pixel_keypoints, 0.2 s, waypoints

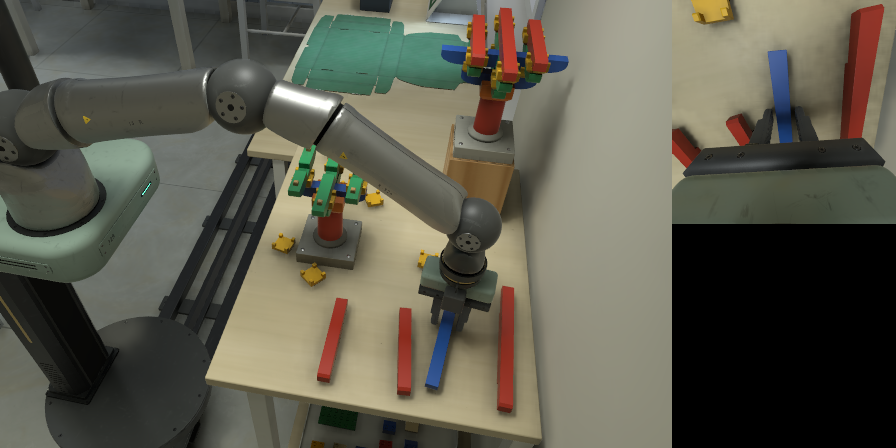R 189 161 908, -1 71 70, 95 24 -23, 31. Base. Camera 1524, 1 -71 -70

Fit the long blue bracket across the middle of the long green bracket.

R622573501 B500500500
